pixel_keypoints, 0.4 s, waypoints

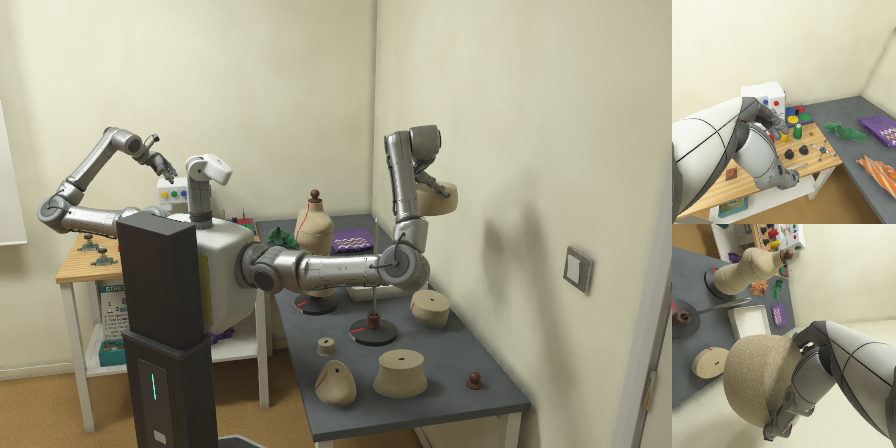R 268 -91 1698, 53 66 53, -55 -21 81, 104, tips 8 -19 129, 25 117 133, 7 113 135, -11 111 131. L -618 -176 2193, 55 74 39, 21 33 -92, 59, tips 12 -13 134, 25 -89 136, 7 -88 135, -11 -43 71. Base. Camera 985, 0 -94 -34

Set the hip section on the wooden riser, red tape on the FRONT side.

R564407493596451513561446495t500521504i497483504m501494501r500497501 L315392500336434498337424502t500500500i500500500m500500500r500500500 B500500500
